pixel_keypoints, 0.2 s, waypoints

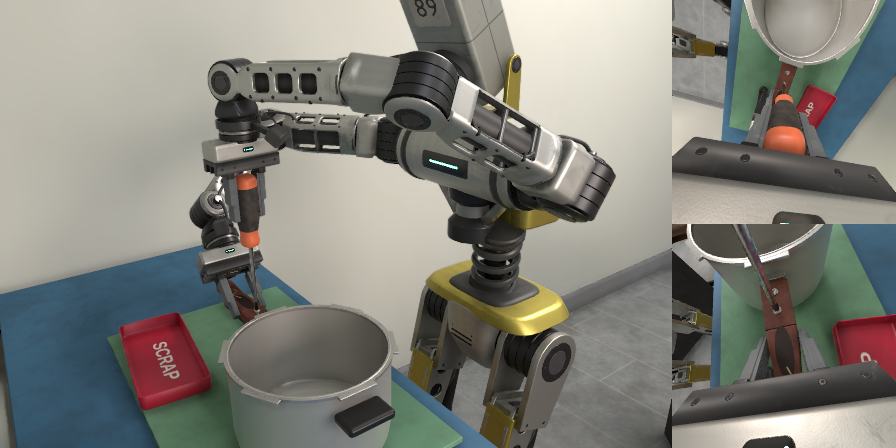R -161 152 1007, 41 86 -31, -84 22 -50, 40. L -146 -21 905, 4 94 35, -80 24 -55, 35. Base. Camera 611, -3 -94 -35

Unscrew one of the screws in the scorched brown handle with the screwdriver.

R389536500424615497399627502 L404365499398477506424471491 B500500500
